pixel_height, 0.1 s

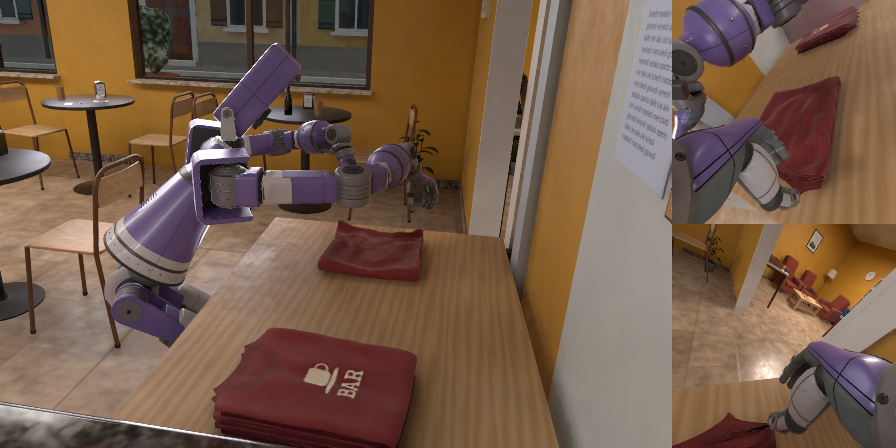R 284 586 1676, 3 100 4, 78 -4 62, 44, tips 15 17 125, 21 76 125, 4 76 125, -13 77 121. L 60 585 1717, -1 100 4, -53 -4 84, 44, tips 15 -17 124, 21 -76 125, 4 -76 125, -12 -77 122. Base. Camera 698, 1 36 93, 100 -3 0

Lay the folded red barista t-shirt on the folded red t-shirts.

R418206110498516503499t500500500i500500500m500500500r500500500 L348200111497485498501t500500500i500500500m500500500r500500500 B500500500
